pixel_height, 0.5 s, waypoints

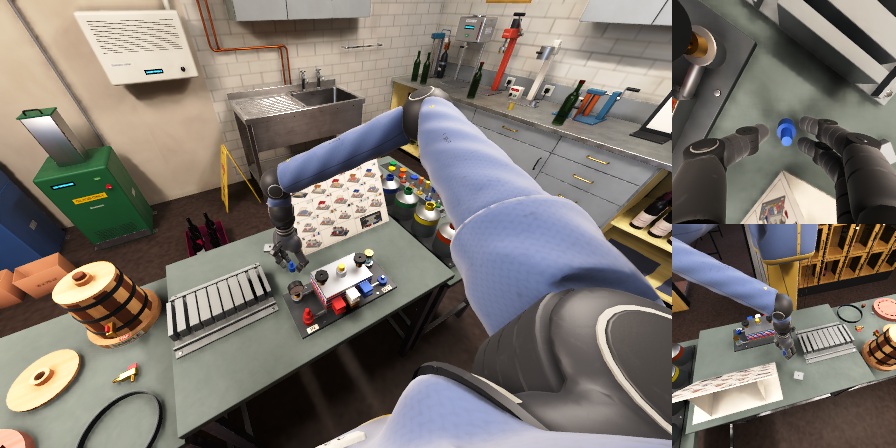R -168 743 587, 0 100 0, -86 0 50, 38, tips 0 -31 177, 15 29 178, -15 29 178. Base. Camera 779, 0 67 74, 100 0 0

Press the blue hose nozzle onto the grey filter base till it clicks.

R291265026500500500494t500505500i500495500m500495500 B500500500
